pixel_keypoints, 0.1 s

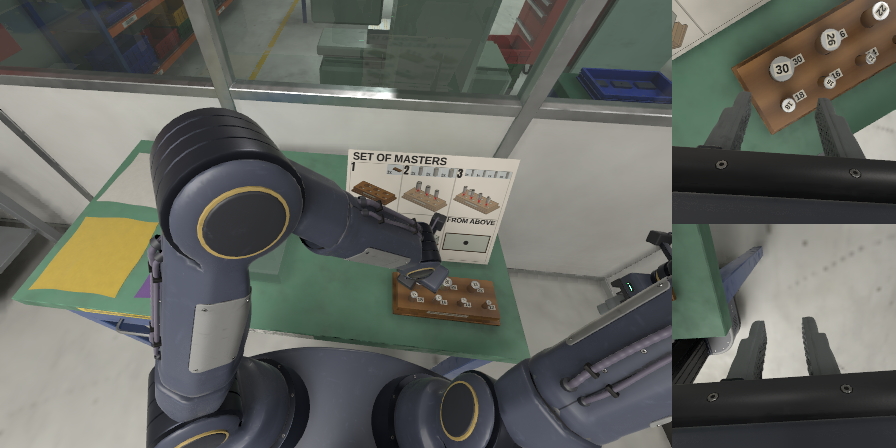R 580 179 584, 0 59 81, 100 8 -5, 31. L 186 116 638, 29 35 89, 75 50 -43, 56. Base. Head 5 54. Camera 1580, 0 -59 -81

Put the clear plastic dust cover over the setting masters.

R831592500 L556545506574579508542554505 B500500500 E499500
